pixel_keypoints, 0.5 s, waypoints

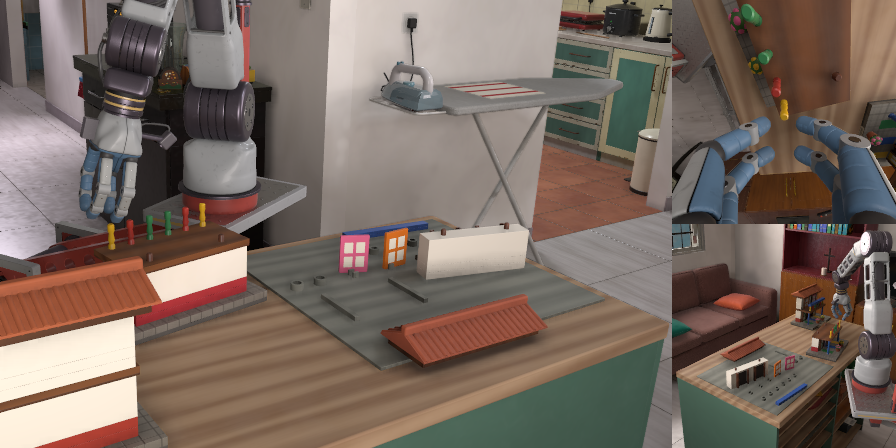R -360 -25 1271, -26 94 21, 49 31 -81, 27, tips 19 -22 147, 18 21 147, -18 19 146, -18 -19 146. Base. Camera 603, 5 -94 -34

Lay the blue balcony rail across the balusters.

R335327537313429538323442536t500498500i500503500m500504500r500496500 B500500500
